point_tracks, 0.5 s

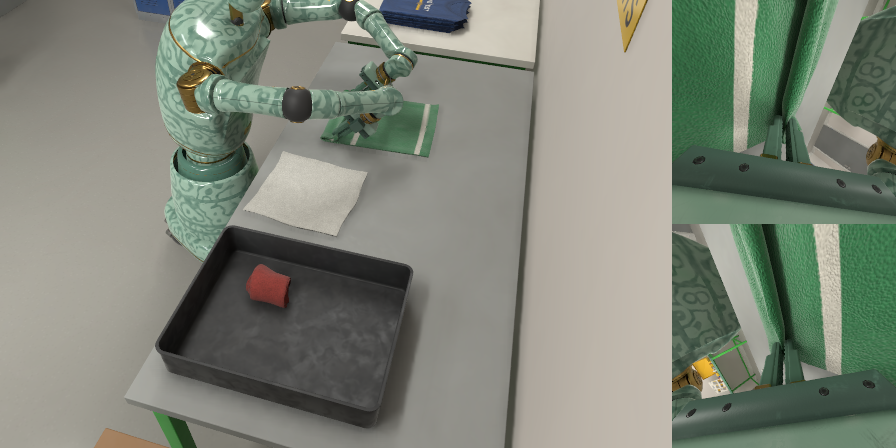R 5 -283 1712, -70 35 62, 67 63 39, 5. L 64 -437 1857, -70 35 62, -67 -62 -41, 7. Base. Camera 1063, 1 -69 -72
0: (365.0, 114.0, 1.637)
1: (334.0, 129.4, 1.707)
2: (339.4, 135.0, 1.717)
10: (380.9, 75.4, 1.783)
11: (351.4, 90.8, 1.852)
12: (356.7, 96.6, 1.863)
base: (0.000, 0.000, 0.000)

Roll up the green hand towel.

0: (366.4, 114.9, 1.637)
1: (333.2, 127.9, 1.703)
2: (341.8, 137.2, 1.719)
10: (382.2, 75.9, 1.783)
11: (351.3, 89.6, 1.849)
12: (358.7, 98.0, 1.865)
